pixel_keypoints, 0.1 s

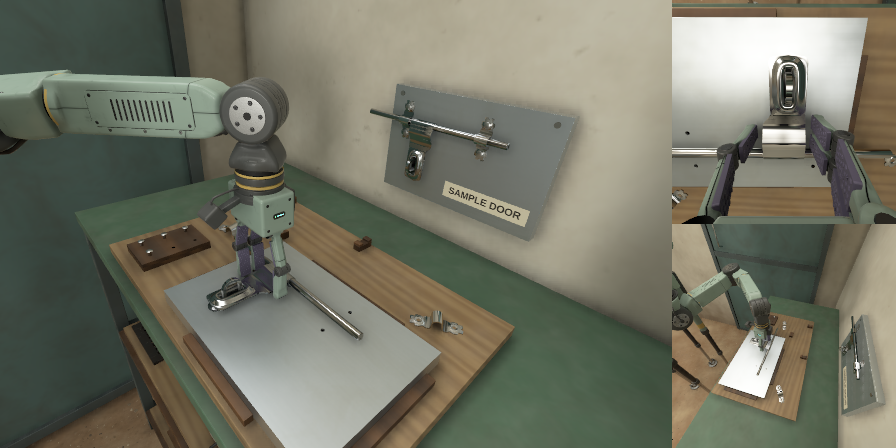R -109 77 549, -6 87 49, -68 -39 62, 66. Camera 406, 6 -87 -49

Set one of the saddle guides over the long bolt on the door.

R425467498445592498414553498
